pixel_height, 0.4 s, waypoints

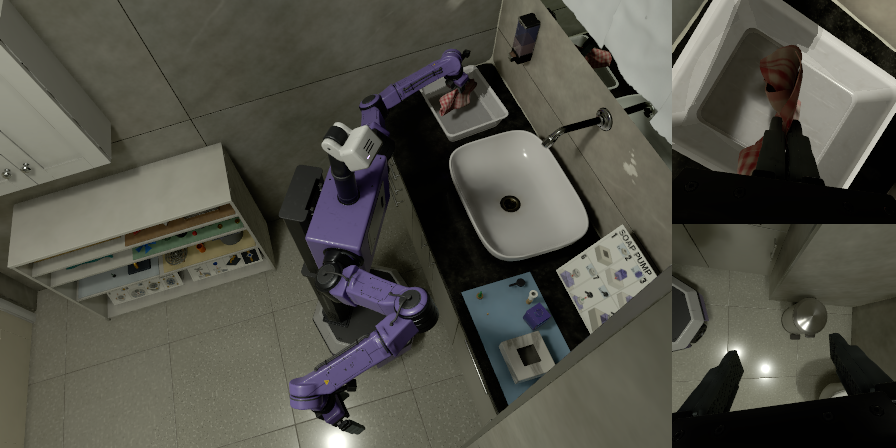R -158 1384 178, 42 90 -11, 43 -30 -85, 94. L 298 1536 1447, 27 94 22, 65 0 -76, 7. Base. Camera 1705, -12 87 48, 99 14 0

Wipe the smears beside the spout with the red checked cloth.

R350412321 L471086242510504487499 B500500500
